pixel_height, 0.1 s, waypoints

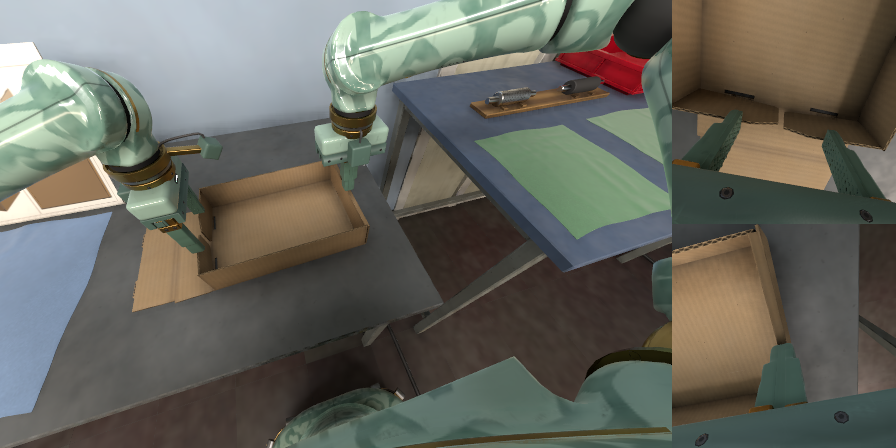R 24 317 328, -1 100 0, 94 1 34, 0. L -252 329 231, 0 100 -1, 32 0 -95, 79. Base. Head -17 54. Camera 398, 0 81 58, 100 0 0

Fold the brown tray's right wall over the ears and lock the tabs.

R347184075500500500500 L196226065500500500501 B500500500 E503498
